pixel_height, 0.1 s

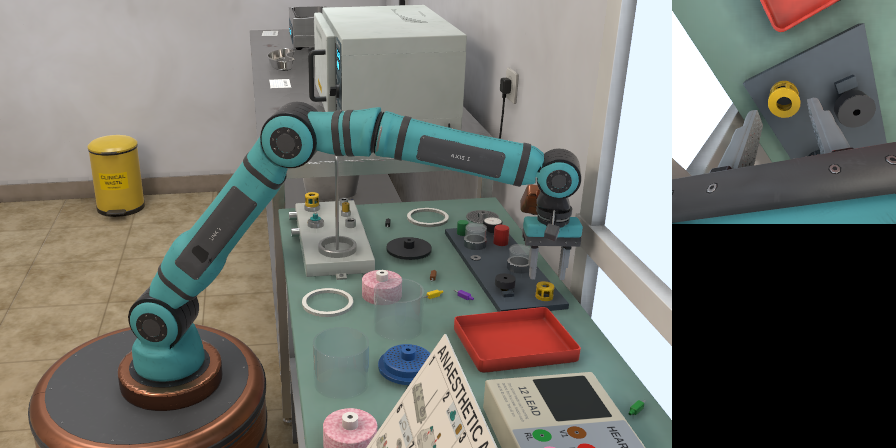R 437 777 1458, 0 100 0, -100 0 6, 49. Base. Camera 849, 0 41 91, 100 1 0

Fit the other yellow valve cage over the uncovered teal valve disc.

R544282048
